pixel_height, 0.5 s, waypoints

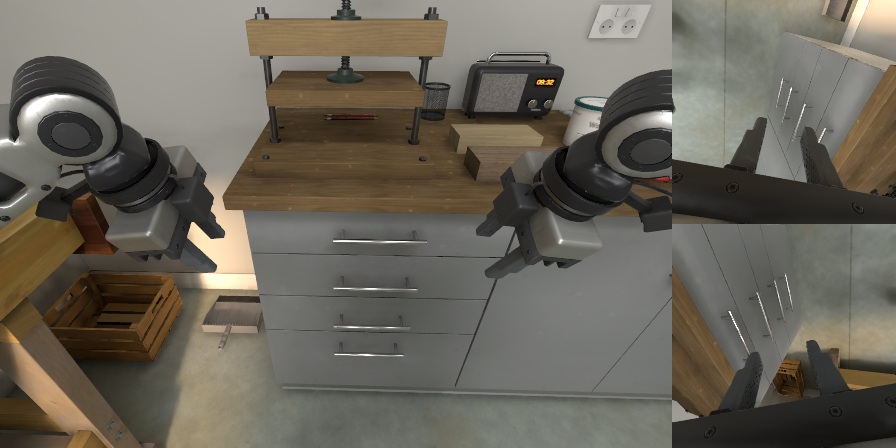R 199 267 325, -16 90 41, -3 41 -91, 49. L -159 262 322, 18 91 36, 3 -37 93, 38. Base. Head 0 35. Camera 473, 0 57 82, 100 0 0

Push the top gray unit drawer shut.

done
